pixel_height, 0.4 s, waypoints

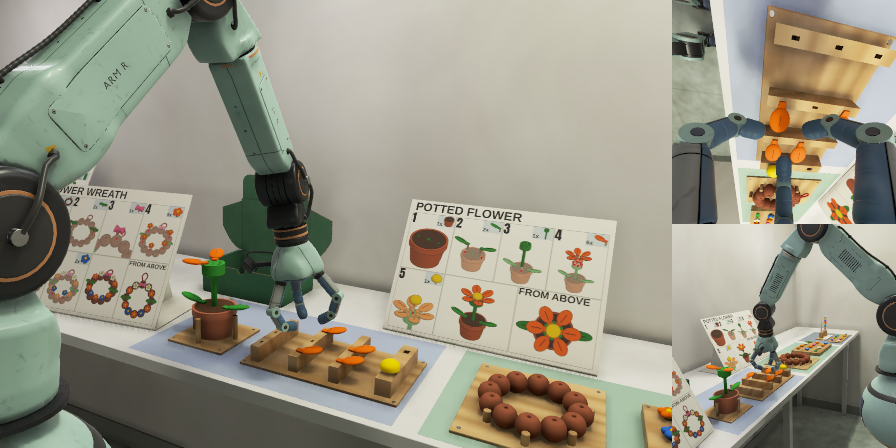R -40 372 887, 18 98 -2, 71 -12 70, 44, tips 0 -30 132, 26 15 133, -26 15 133. Base. Camera 457, 1 21 98, 100 -3 0

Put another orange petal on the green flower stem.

R311337062492521495499t500500500i500500500m500500500 B500500500
